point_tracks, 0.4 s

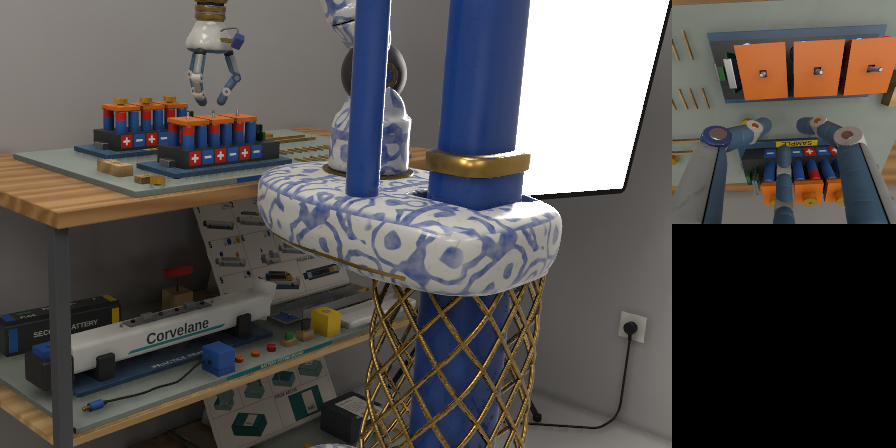R -254 -250 1712, -6 97 23, -97 0 -26, 34, tips 0 -25 147, 22 13 146, -21 12 146. Base. Camera 1186, 5 -97 -24
0: (208.7, 35.0, 1.685)
1: (220.6, 97.3, 1.719)
2: (193.5, 96.3, 1.705)
3: (0.000, -0.025, 0.147)
4: (0.022, 0.013, 0.146)
5: (-0.021, 0.012, 0.146)
base: (0.000, 0.000, 0.000)

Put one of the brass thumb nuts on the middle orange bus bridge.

0: (213.9, 35.8, 1.711)
1: (223.0, 96.2, 1.759)
2: (201.8, 97.0, 1.720)
4: (0.022, 0.013, 0.147)
